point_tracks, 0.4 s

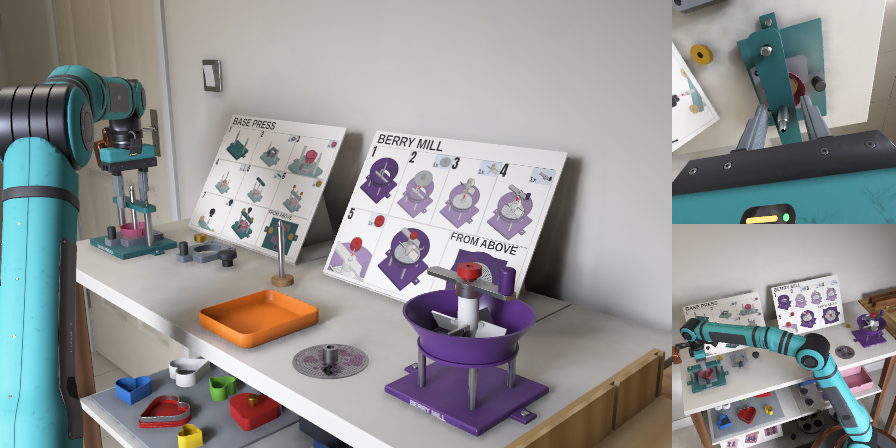R -454 -52 1559, 2 97 25, -75 18 -64, 42. Camera 444, -2 -97 -26
0: (126.6, 146.1, 1.529)
1: (144.6, 197.3, 1.579)
2: (118.6, 201.8, 1.539)

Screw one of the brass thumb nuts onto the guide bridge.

0: (126.6, 128.4, 1.520)
1: (147.4, 180.1, 1.575)
2: (115.5, 185.1, 1.526)
